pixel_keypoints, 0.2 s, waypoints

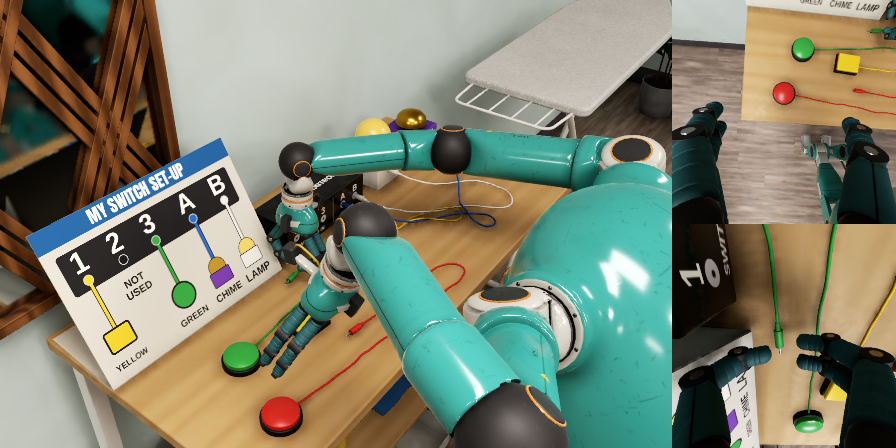R -81 83 1413, -5 85 52, 85 31 -43, 24, tips 0 -21 130, 12 20 131, -12 20 130. L -39 151 975, -31 60 73, 60 -47 64, 126, tips 0 75 145, 12 -74 147, -12 -74 147. Base. Camera 1725, -1 -80 -60

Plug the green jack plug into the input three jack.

R460490503451556507468572502t500499500i500500500m500500500 B500500500
